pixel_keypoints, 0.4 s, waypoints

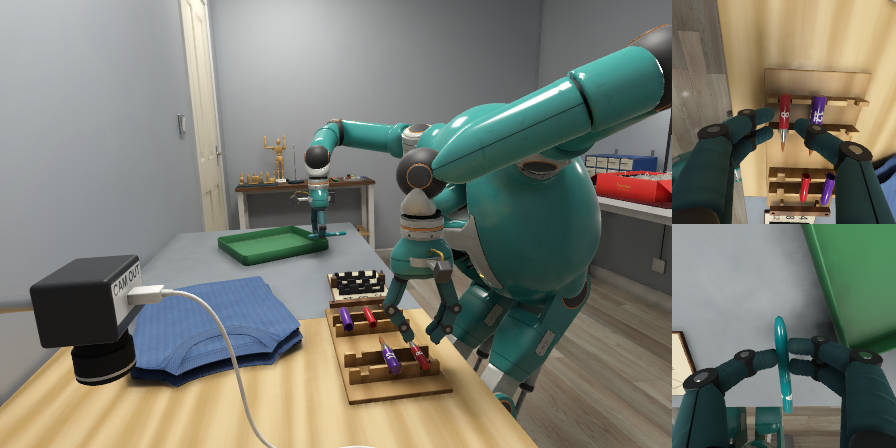R -45 40 1215, 3 98 21, -17 -20 97, 8, tips 0 -14 129, 12 10 131, -12 11 130. L 127 160 615, 4 98 21, -99 6 -12, 21, tips 0 20 146, 12 -18 147, -12 -19 147. Base. Camera 365, -4 -98 -21

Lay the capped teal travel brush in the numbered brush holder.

R487463440488526449490524442t500502498i500497499m500498499 L584543500571659500595656500t500500500i500500500m500500500
